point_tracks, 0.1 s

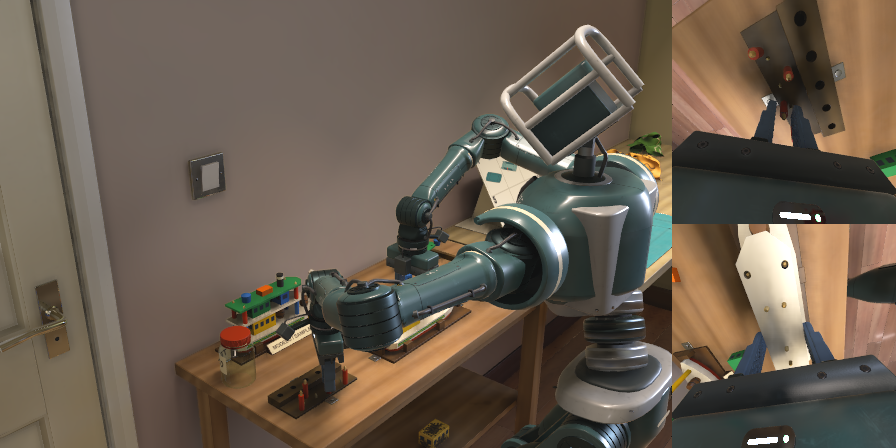R 170 168 1559, 2 93 37, 73 24 -64, 51. L -15 311 1372, 3 93 36, -17 -35 92, 22. Base. Camera 817, -2 -93 -36
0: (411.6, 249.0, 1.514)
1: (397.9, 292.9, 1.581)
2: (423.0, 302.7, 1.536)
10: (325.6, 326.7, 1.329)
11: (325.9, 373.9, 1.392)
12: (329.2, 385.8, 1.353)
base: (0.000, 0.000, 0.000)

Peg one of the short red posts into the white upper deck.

0: (411.5, 249.6, 1.514)
1: (399.7, 294.0, 1.579)
2: (421.3, 302.5, 1.540)
10: (325.4, 326.7, 1.329)
11: (326.7, 376.9, 1.382)
12: (328.3, 382.6, 1.363)
